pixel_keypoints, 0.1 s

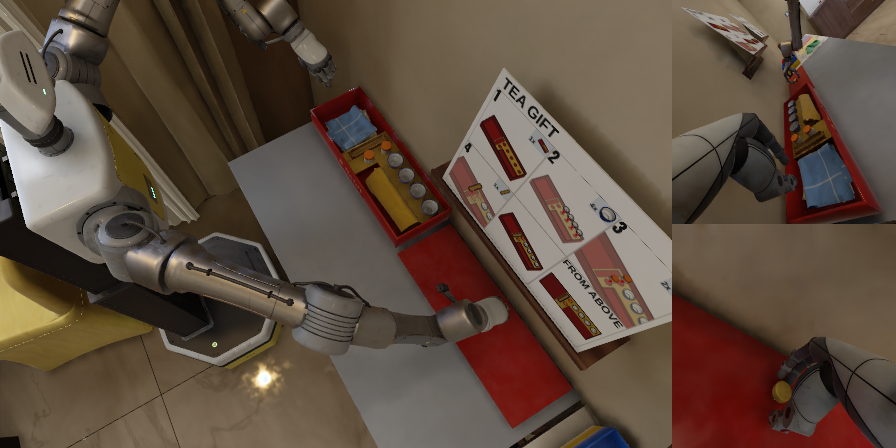R 378 238 1107, 6 39 92, 94 -32 7, 45, tips 14 20 134, 26 82 135, 7 82 135, -11 44 72. L -35 -418 1232, 32 33 89, -66 -59 46, 7, tips 16 -34 134, 17 -67 136, 7 -47 80, -11 -43 71. Base. Camera 1169, -6 -39 -92

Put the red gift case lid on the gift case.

R654619501628641500654626501t500499500i500501500m500500500r500500500 L472244500485284498489288502t500500500i500500500m500500499r500500500 B500500500
